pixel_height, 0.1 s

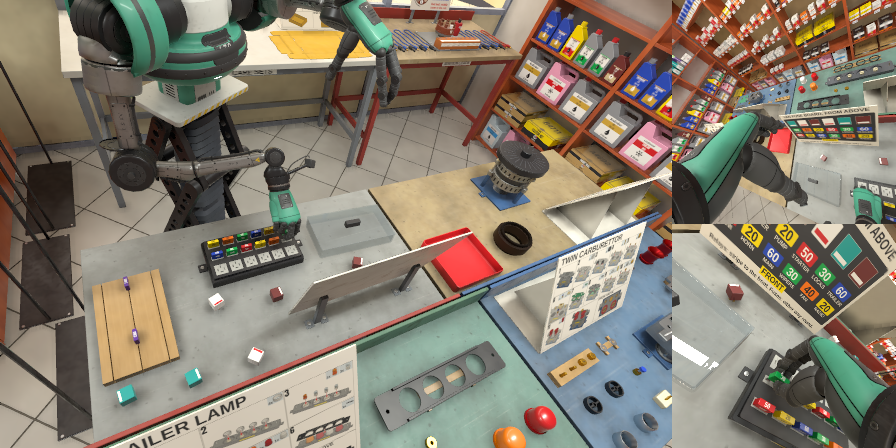R 11 799 660, -1 100 -1, 47 -1 -88, 4, tips 15 35 124, 24 54 125, 6 53 126, -10 42 56, -22 41 51. L 102 317 631, 0 100 0, -87 0 49, 96, tips 15 12 123, 21 -106 124, 4 -106 125, -13 -107 122, -28 -104 102. Base. Camera 871, 14 74 66, 98 -19 0

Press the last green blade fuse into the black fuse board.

R286233069497497503496t502516494i498493497m500491496r500500500l501499501 L357086555 B500500500
